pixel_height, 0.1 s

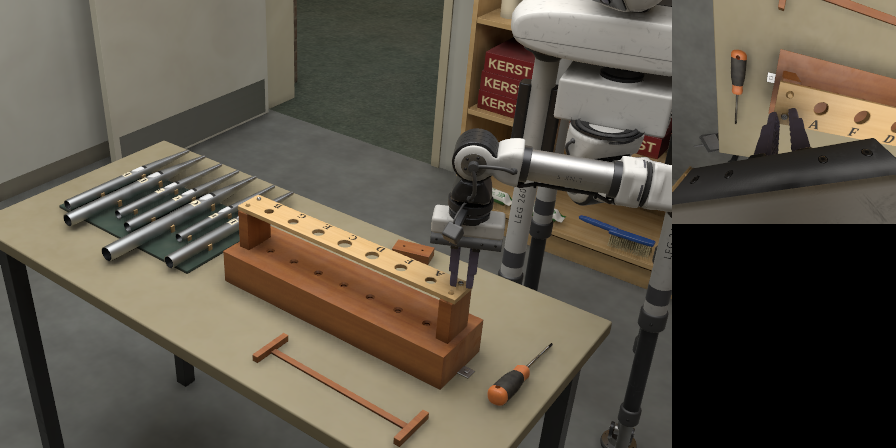R 217 762 1112, 0 100 0, -98 0 21, 15. Base. Camera 933, 1 51 86, 100 -1 0

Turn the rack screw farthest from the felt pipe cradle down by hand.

R461278170500440500500
